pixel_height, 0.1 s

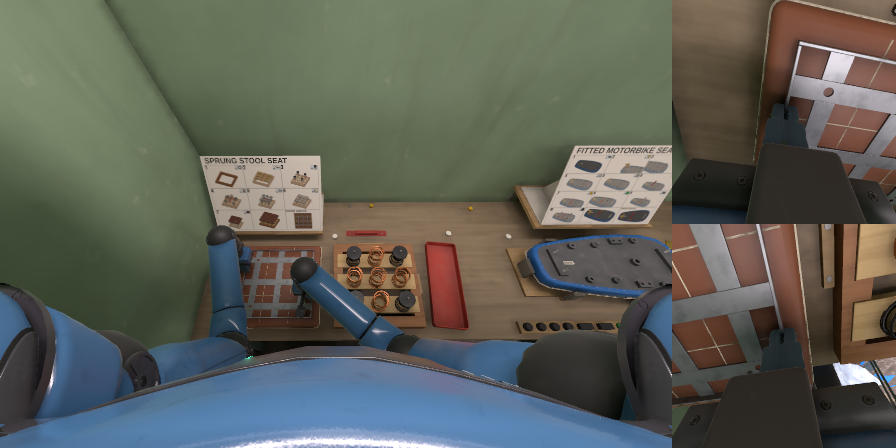R -84 852 244, 0 100 0, 100 0 0, 3. L -331 852 344, 0 100 0, 100 0 0, 3. Base. Head 0 58. Camera 947, 0 85 53, 100 0 0

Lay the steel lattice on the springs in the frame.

R311292120500500500498 L243264119500500500498
